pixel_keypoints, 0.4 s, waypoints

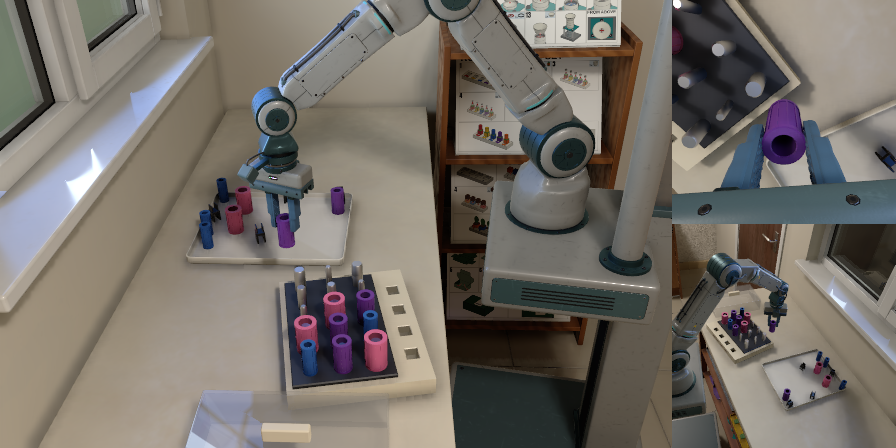R -96 -4 1260, 5 84 53, -89 -21 41, 31. Base. Camera 841, -5 -85 -53

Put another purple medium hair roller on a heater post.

R454453448471543453448536448 B500500500
